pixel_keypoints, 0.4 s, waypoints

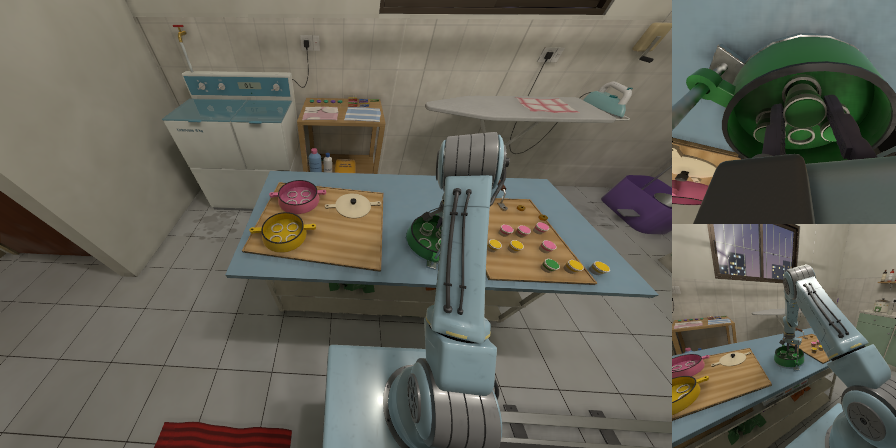R 390 8 835, 0 67 74, 55 62 -56, 40. Base. Camera 674, 0 -67 -74

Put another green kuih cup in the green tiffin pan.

R614469509594494513611513503 B500500500
